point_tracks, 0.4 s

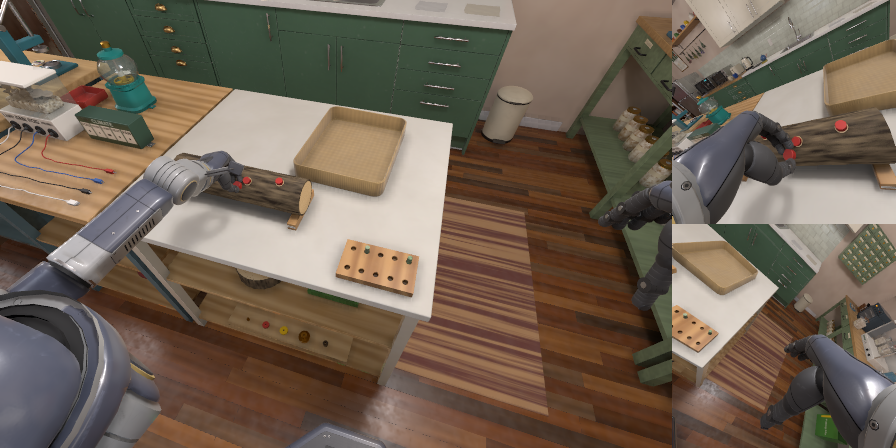R 349 38 367, 0 65 76, 27 -73 62, 96, tips 15 -12 123, 21 106 124, 4 106 125, -13 107 122, -28 104 102. L -255 -104 772, 16 38 91, 12 91 -40, 12, tips 15 -31 124, 24 -58 125, 7 -58 125, -10 -42 56, -22 -42 51. Camera 669, 0 -64 -76
0: (722.8, 179.0, 0.275)
1: (643.0, 297.3, 0.331)
2: (611.9, 219.4, 0.403)
3: (0.015, -0.012, 0.123)
4: (0.021, 0.106, 0.124)
5: (0.004, 0.106, 0.125)
6: (-0.013, 0.107, 0.122)
7: (-0.028, 0.104, 0.102)
10: (208.6, 154.2, 0.663)
11: (234.3, 187.4, 0.766)
12: (234.4, 176.5, 0.778)
13: (0.015, -0.031, 0.124)
14: (0.024, -0.058, 0.125)
15: (0.007, -0.058, 0.125)
16: (-0.010, -0.042, 0.056)
17: (-0.022, -0.042, 0.051)

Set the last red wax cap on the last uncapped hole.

0: (723.0, 179.1, 0.275)
1: (643.0, 297.3, 0.331)
2: (612.0, 219.3, 0.403)
10: (173.3, 142.8, 0.687)
11: (203.5, 171.2, 0.797)
12: (201.9, 165.0, 0.804)
13: (0.016, -0.042, 0.121)
14: (0.022, -0.054, 0.123)
15: (0.006, -0.054, 0.124)
16: (-0.011, -0.042, 0.056)
17: (-0.021, -0.041, 0.052)
